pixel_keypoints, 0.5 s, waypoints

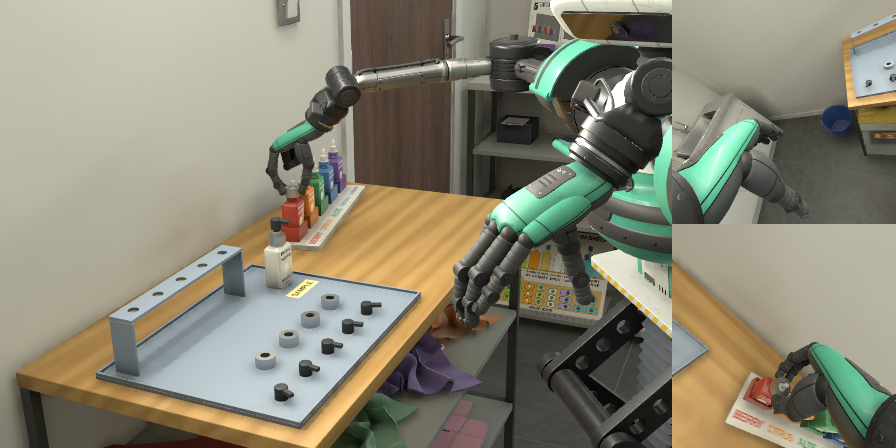R -84 -70 1714, 4 94 34, -95 -7 31, 22, tips 15 27 124, 24 63 125, 6 65 125, -10 43 56, -22 42 51. L 177 70 842, 3 94 34, 99 -8 13, 96, tips 15 12 123, 21 -106 124, 4 -106 125, -13 -107 122, -28 -104 102. Base. Camera 636, -3 -94 -34

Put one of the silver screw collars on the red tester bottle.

R452355499456448496453442503t503513497i499493498m500494498r500500500l500500500 L691428500 B500500500
